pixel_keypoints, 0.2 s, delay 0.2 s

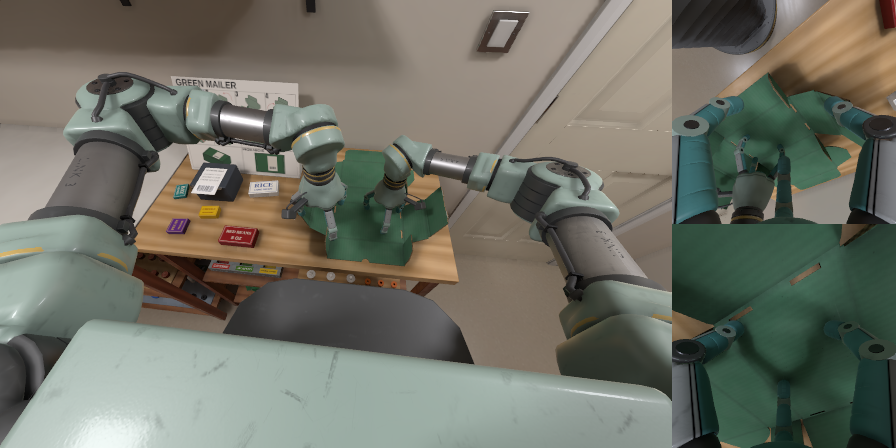R 153 -28 725, -1 55 83, -91 33 -23, 100, tips 0 -58 147, 50 29 147, -51 29 147. L -28 -20 554, 2 49 87, -98 -17 12, 100, tips 0 58 146, 51 -29 147, -50 -29 147. Base. Head 6 56. Camera 1457, 0 -55 -83

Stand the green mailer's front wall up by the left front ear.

R553454517560482512531499518t500498500i494501501m499502501 L488486644468520607513528616i500499500m500500500 B500500500
